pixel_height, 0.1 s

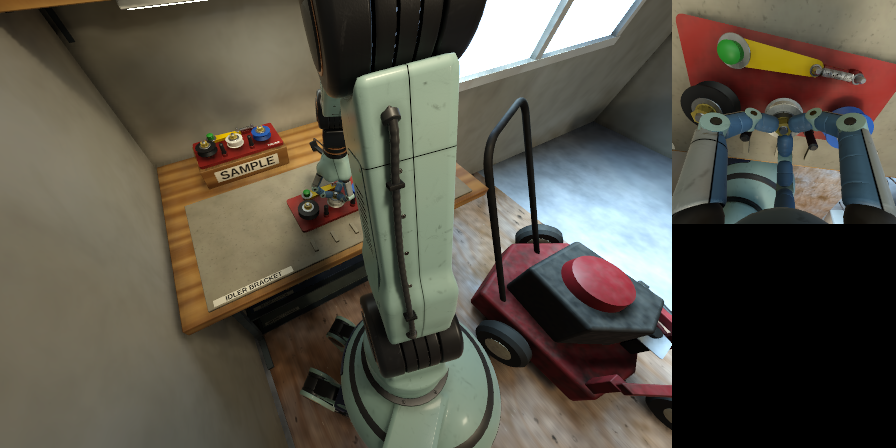R 0 517 485, 0 100 0, 99 0 16, 13, tips 0 -15 132, 13 7 132, -12 8 133. Base. Camera 574, 0 80 60, 100 0 0

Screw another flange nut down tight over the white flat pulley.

R335194061500500500509t500495500i505503500m495503500 B500500500
